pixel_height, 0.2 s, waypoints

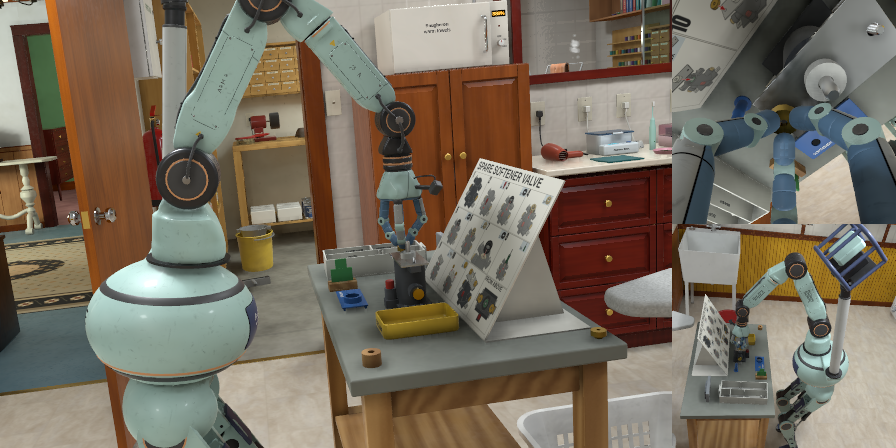R 111 324 1407, -1 100 0, -95 0 -32, 11, tips 0 -12 145, 13 6 146, -12 7 145. Base. Camera 449, -2 19 98, 100 9 0

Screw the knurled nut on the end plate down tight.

R402238128500498500489t500510495i483492490m515491491 B500500500
